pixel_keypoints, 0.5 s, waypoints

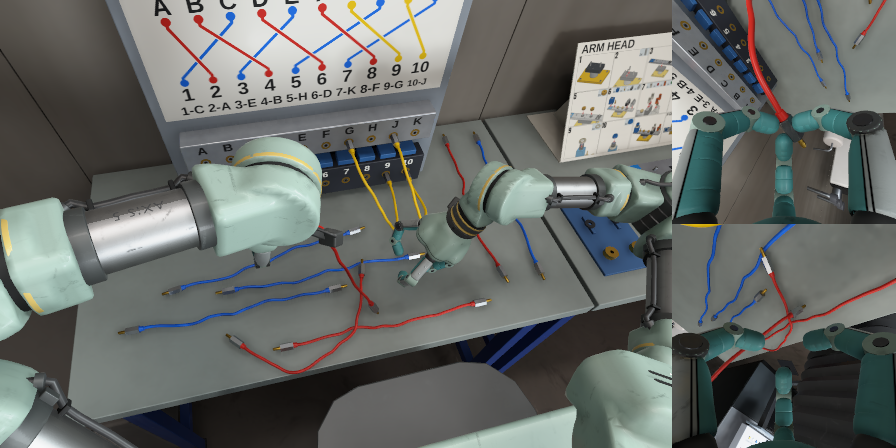R 128 79 792, -48 53 70, 50 82 -28, 42, tips 0 -29 133, 25 14 133, -25 14 133. L -117 -6 592, -27 9 96, 17 98 -4, 15, tips 0 18 132, 12 -7 132, -12 -7 132. Base. Camera 1698, 3 -57 -82

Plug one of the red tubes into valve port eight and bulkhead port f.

R607515500556540501575586499i500500500m500500500 L415476500409505500406484500t500494496i497505496m501504498 B500500500
